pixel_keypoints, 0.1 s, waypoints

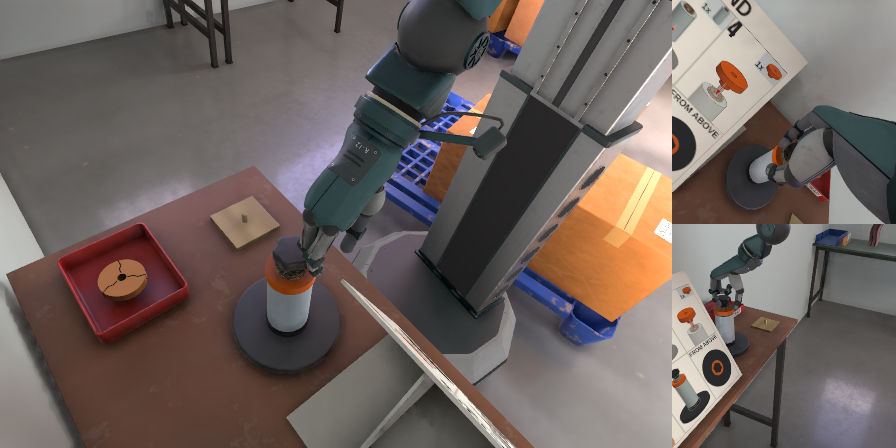R -3 32 450, -14 65 75, -68 48 -55, 17, tips 16 25 123, 16 71 125, 7 43 71. Camera 1329, 12 -64 -76

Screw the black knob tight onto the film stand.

R471418480474520498438559478t499489501i499509500m500500503
